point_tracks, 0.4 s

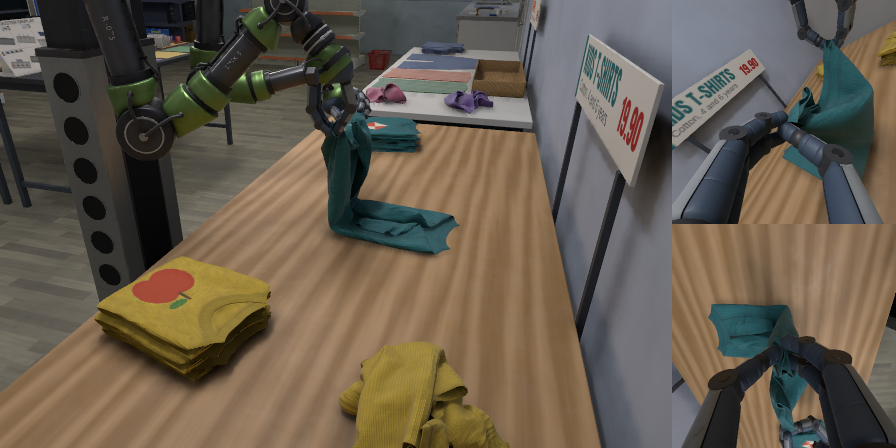R -7 -190 970, 5 88 48, -96 -9 27, 0, tips 0 -11 146, 12 6 147, -12 5 148. L 54 -253 1139, 43 50 -75, -70 71 6, 0, tips 0 2 143, 12 -4 148, -12 -3 146. Base. Camera 504, 0 -89 -45
0: (327.6, 61.9, 0.912)
1: (336.3, 125.7, 0.967)
2: (326.5, 125.4, 0.972)
3: (0.000, -0.011, 0.146)
4: (0.012, 0.006, 0.147)
5: (-0.012, 0.005, 0.148)
10: (335.8, 96.3, 1.229)
11: (355.4, 115.4, 1.139)
12: (361.6, 109.1, 1.138)
13: (0.000, 0.002, 0.143)
14: (0.012, -0.004, 0.148)
15: (-0.012, -0.003, 0.146)
base: (0.000, 0.000, 0.000)

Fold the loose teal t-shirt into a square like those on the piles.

0: (356.6, 67.6, 0.899)
1: (361.7, 131.6, 0.958)
2: (351.6, 130.7, 0.963)
3: (0.000, 0.024, 0.123)
4: (0.012, -0.021, 0.131)
5: (-0.012, -0.025, 0.130)
10: (356.1, 98.9, 1.218)
11: (376.3, 119.2, 1.128)
12: (383.6, 114.5, 1.129)
13: (0.000, -0.026, 0.124)
14: (0.012, 0.024, 0.130)
15: (-0.012, 0.022, 0.131)
